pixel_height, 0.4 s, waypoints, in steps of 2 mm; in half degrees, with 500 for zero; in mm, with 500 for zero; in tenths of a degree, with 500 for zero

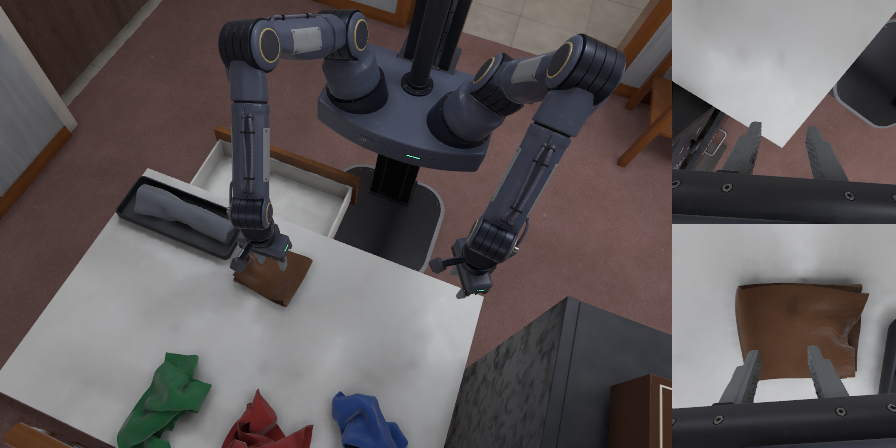R -104 1058 459, 12 99 -4, -92 13 37, 47. L 319 988 385, 0 100 0, -15 0 99, 44. Base. Camera 1940, 4 88 47, 100 -5 0

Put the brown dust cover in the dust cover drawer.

R296276424508500521503 L458282476 B500500500
